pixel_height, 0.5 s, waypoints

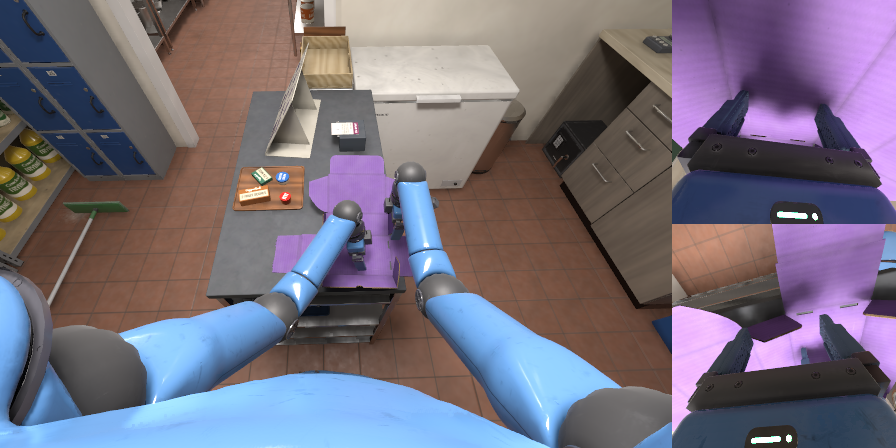R 189 756 505, -1 100 2, -2 2 -100, 94. L 84 820 429, 24 97 -1, 4 0 100, 94. Base. Camera 837, 0 83 55, 100 0 0

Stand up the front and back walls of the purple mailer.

R392234088496525500499 L360255000499500500501 B500500500
